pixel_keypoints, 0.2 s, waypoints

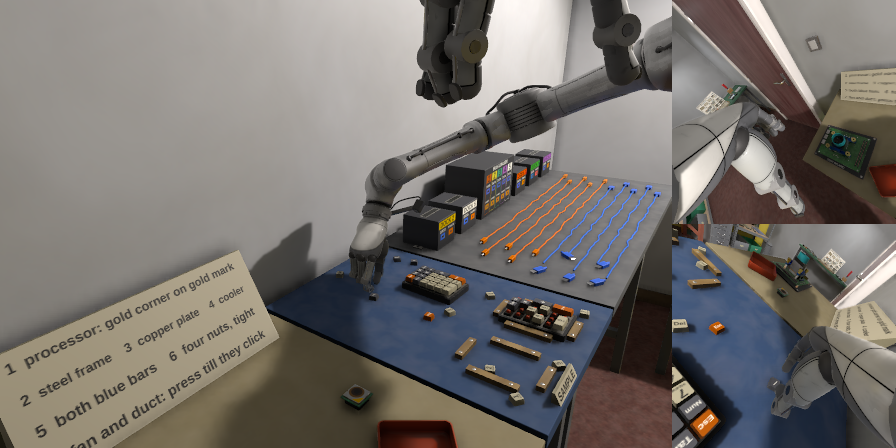R 82 137 1047, 5 93 36, -45 34 -83, 10, tips 17 32 122, 19 70 124, 7 47 80, -11 43 71. L 115 -91 278, 4 93 36, 95 -15 28, 104, tips 9 10 133, 25 -112 135, 6 -113 135, -11 -113 131. Base. Camera 542, -4 -93 -36

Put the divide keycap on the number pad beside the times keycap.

R535529506539597509533608504t500500500i500500500m500500499r500500500 L720062501775258501600278501 B500500500
